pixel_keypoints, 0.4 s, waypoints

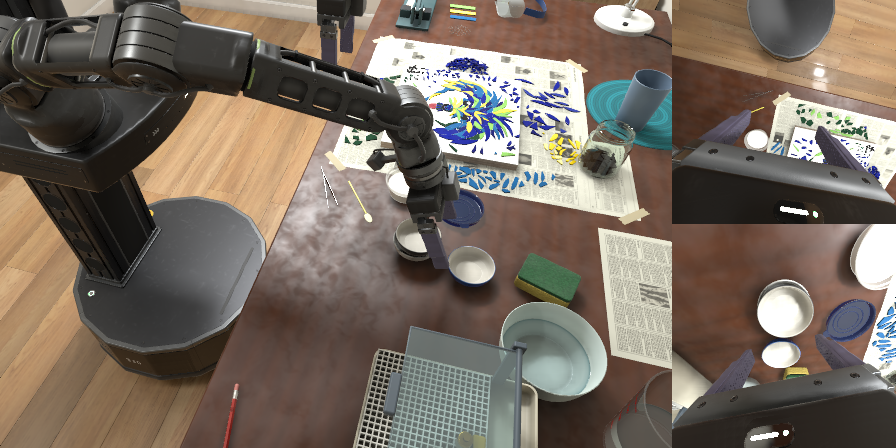R 192 22 855, 36 67 65, 26 -74 62, 104. L 5 -304 911, 0 65 76, 26 -74 62, 110. Camera 1490, 0 -65 -76

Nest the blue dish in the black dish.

R607473493633585478638502480 L502163500
